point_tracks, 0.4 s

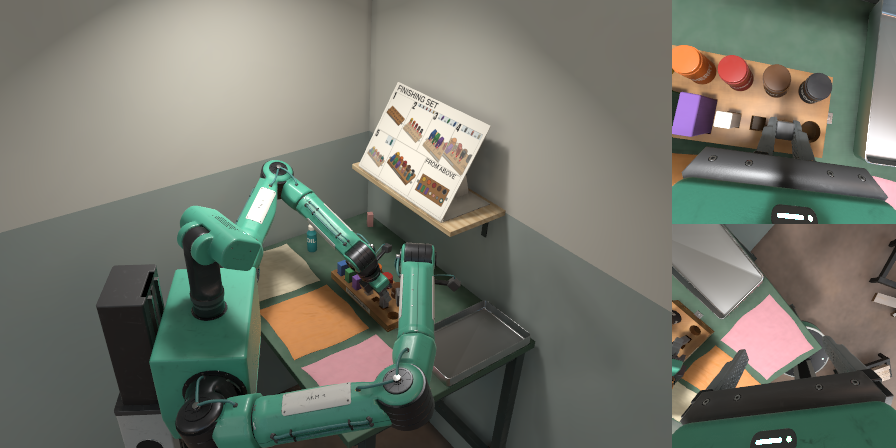R 191 256 1554, 1 84 54, 5 54 -84, 110. L 153 226 1964, 39 63 67, 53 44 -72, 22. Base. Camera 1321, -1 -84 -54
0: (414.4, 287.5, 1.490)
1: (407.7, 308.4, 1.609)
2: (415.5, 343.6, 1.499)
10: (370.0, 272.9, 1.883)
11: (387.4, 298.2, 1.949)
12: (379.6, 291.3, 1.979)
base: (0.000, 0.000, 0.000)

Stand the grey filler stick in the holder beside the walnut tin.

0: (414.4, 287.6, 1.490)
1: (407.7, 308.4, 1.609)
2: (415.5, 343.6, 1.499)
10: (369.9, 275.3, 1.887)
11: (386.9, 300.1, 1.954)
12: (379.8, 293.8, 1.981)
